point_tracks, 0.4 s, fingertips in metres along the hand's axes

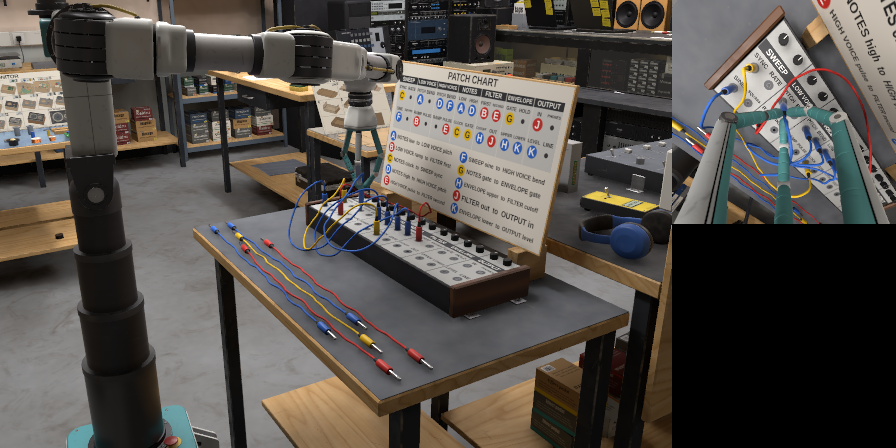R 64 -100 1698, 2 94 33, 77 20 -61, 7, tips 0 -9 200, 10 6 199, -9 5 199. Base. Camera 607, -2 -94 -34
0: (359.8, 137.2, 1.658)
1: (356.1, 182.8, 1.706)
2: (364.5, 184.5, 1.690)
3 thumb: (0.000, -0.009, 0.200)
4 index: (0.010, 0.006, 0.199)
5 middle: (-0.009, 0.005, 0.199)
base: (0.000, 0.000, 0.000)

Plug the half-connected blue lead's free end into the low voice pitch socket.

0: (358.7, 145.8, 1.668)
1: (356.2, 191.0, 1.715)
2: (362.3, 192.4, 1.702)
3 thumb: (0.000, -0.004, 0.200)
4 index: (0.006, 0.003, 0.198)
5 middle: (-0.004, 0.002, 0.198)
